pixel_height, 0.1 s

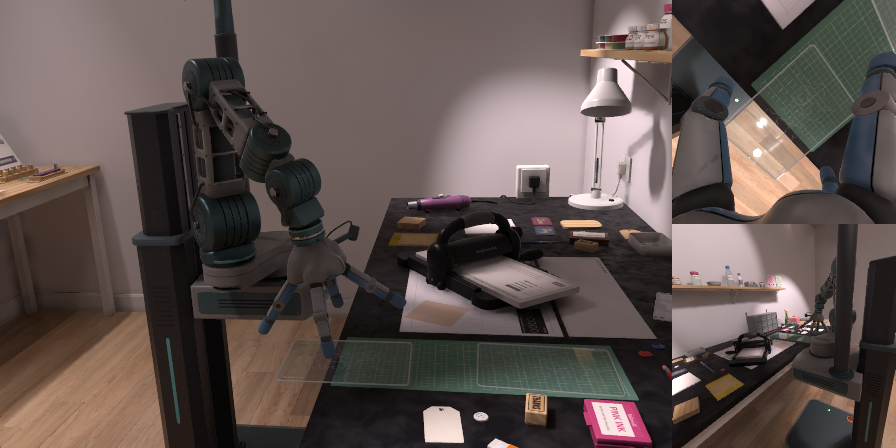R -28 462 1005, 20 98 2, -8 4 -100, 160, tips 0 -94 157, 124 0 138, 0 93 157, -124 0 138. Base. Camera 534, -1 27 96, 100 5 0

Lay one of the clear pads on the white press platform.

R317327063497507514500t500500501i501500500m500500500r500500500 B500500500
